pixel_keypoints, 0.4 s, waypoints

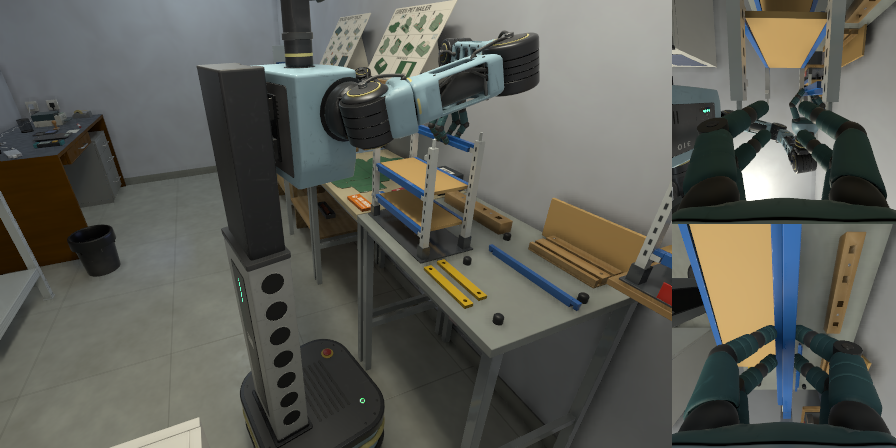R 317 -247 1014, 4 88 47, 93 -20 31, 13, tips 19 -14 129, 19 15 130, -19 15 130, -19 -14 130. L 173 -372 1160, 34 71 -62, 94 -19 30, 30, tips 18 23 131, 19 -24 131, -19 -23 131, -19 23 131. Base. Camera 1350, -3 -88 -47

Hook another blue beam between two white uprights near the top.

R614305501605371502612370499t500498500i500502500m500502500r500498500 L537304500559329501543331499i500500500m500500500r500501500 B500500500
